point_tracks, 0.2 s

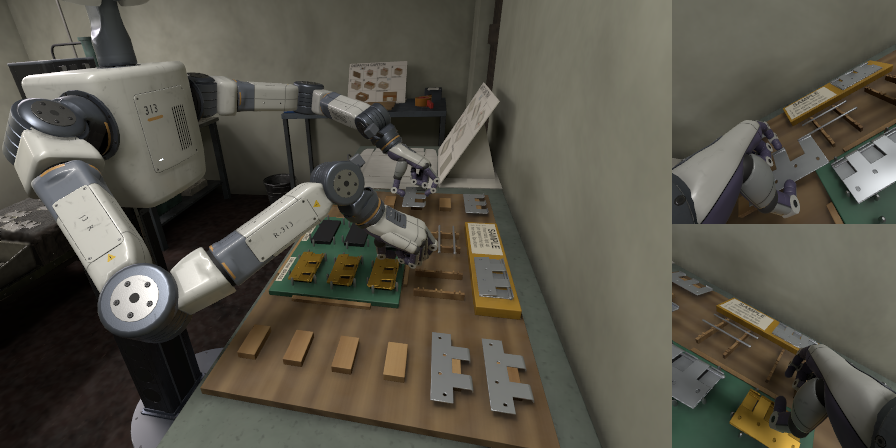R 132 68 711, 14 74 66, 98 0 -20, 17, tips 17 25 107, 17 70 108, 6 43 74, -10 40 66, -22 39 59. L 201 -69 948, 7 98 21, -95 0 32, 31, tips 16 -16 110, 16 -78 110, 7 -45 63, -10 -42 57, -22 -42 51. Base. Camera 1296, -6 -89 -45
0: (403.0, 211.1, 0.632)
1: (394.2, 258.7, 0.715)
2: (413.8, 259.0, 0.707)
3: (0.017, 0.025, 0.107)
4: (0.017, 0.070, 0.108)
5: (0.006, 0.043, 0.074)
6: (-0.010, 0.040, 0.066)
7: (-0.022, 0.039, 0.059)
10: (413.0, 147.7, 0.923)
11: (404.0, 195.9, 0.956)
12: (424.2, 195.5, 0.940)
13: (0.016, -0.016, 0.110)
14: (0.016, -0.078, 0.110)
15: (0.007, -0.045, 0.063)
16: (-0.010, -0.042, 0.057)
17: (-0.022, -0.042, 0.051)
base: (0.000, 0.000, 0.000)

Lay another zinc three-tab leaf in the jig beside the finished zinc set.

0: (412.7, 226.8, 0.581)
1: (401.2, 276.3, 0.664)
2: (422.8, 277.1, 0.657)
4: (0.017, 0.069, 0.108)
7: (-0.021, 0.039, 0.059)
10: (399.0, 151.5, 0.901)
11: (393.0, 200.7, 0.931)
12: (407.2, 200.6, 0.920)
13: (0.016, -0.020, 0.109)
14: (0.017, -0.074, 0.109)
15: (0.007, -0.044, 0.063)
16: (-0.010, -0.043, 0.056)
17: (-0.021, -0.041, 0.052)
